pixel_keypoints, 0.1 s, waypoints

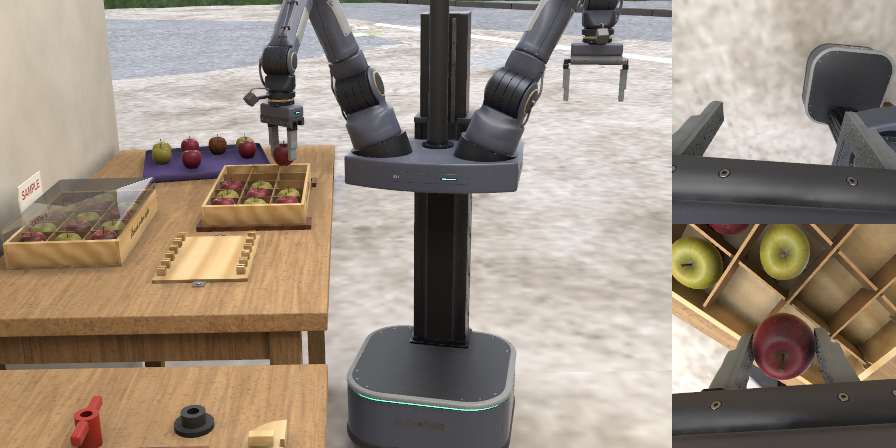R -128 -173 2041, 3 95 31, -69 -21 69, 54. L 594 -296 1924, 3 95 31, -96 -6 26, 110. Base. Camera 578, -3 -95 -31

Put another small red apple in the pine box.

R452341484462418484445411483 L758229500 B500500500
